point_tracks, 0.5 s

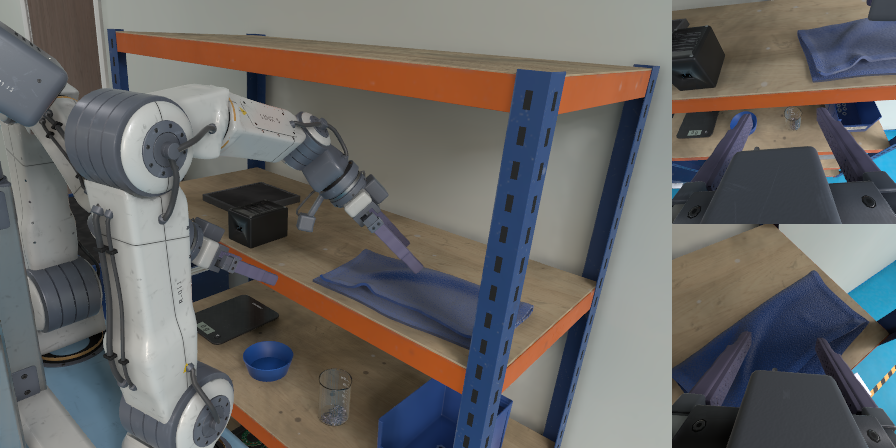R 113 45 824, 67 67 32, 9 36 -93, 80. L -137 73 843, 53 32 79, 74 27 -61, 80. Camera 410, 5 -93 -36
0: (357.1, 199.3, 0.785)
1: (400.0, 239.1, 0.870)
2: (414.1, 264.9, 0.777)
10: (195.6, 246.8, 0.749)
11: (270.8, 278.4, 0.813)
12: (230.9, 258.2, 0.874)

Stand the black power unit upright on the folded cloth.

0: (290.1, 165.6, 0.842)
1: (327.9, 203.0, 0.943)
2: (346.7, 222.0, 0.855)
10: (157.1, 258.1, 0.745)
11: (236.9, 283.1, 0.814)
12: (197.2, 263.3, 0.872)
